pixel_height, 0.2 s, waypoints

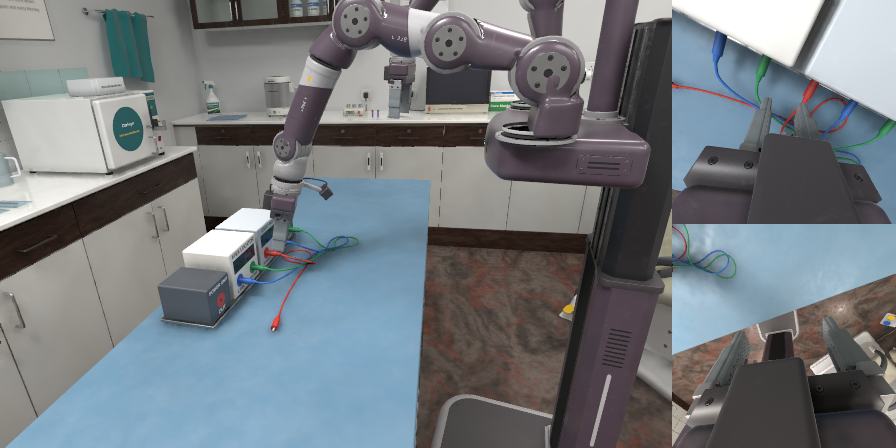R 167 150 1174, -6 100 3, 39 0 92, 94. L -145 393 878, -21 98 0, 1 0 100, 32. Base. Camera 482, -1 37 93, 100 4 0

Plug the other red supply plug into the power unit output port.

R398110332500500500500 L277248086499480501500
